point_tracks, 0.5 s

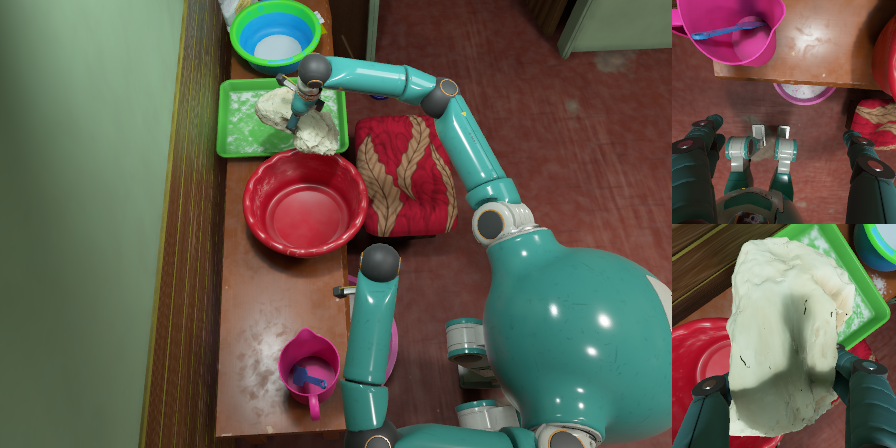R -94 -266 1440, -20 27 94, 50 -80 34, 38, tips 0 -21 145, 12 34 147, -12 35 147. L 78 179 1197, 0 47 88, -5 -88 47, 126, tips 0 75 145, 12 -74 147, -12 -74 147. Camera 1382, 0 -47 -88
0: (305.4, 95.4, 1.327)
1: (292.1, 126.7, 1.430)
2: (303.9, 109.9, 1.450)
3: (0.000, -0.021, 0.145)
4: (0.012, 0.034, 0.147)
5: (-0.012, 0.035, 0.147)
10: (375.2, 287.0, 1.091)
11: (368.9, 275.9, 1.231)
12: (374.8, 341.8, 1.163)
13: (0.000, 0.075, 0.145)
14: (0.012, -0.074, 0.147)
15: (-0.012, -0.074, 0.147)

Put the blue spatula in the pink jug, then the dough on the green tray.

0: (303.8, 69.4, 1.396)
1: (287.7, 93.9, 1.502)
2: (296.6, 81.4, 1.515)
3: (0.000, -0.010, 0.141)
4: (0.012, 0.024, 0.145)
5: (-0.012, 0.024, 0.145)
10: (375.6, 287.2, 1.091)
11: (369.3, 276.0, 1.231)
12: (375.1, 342.0, 1.162)
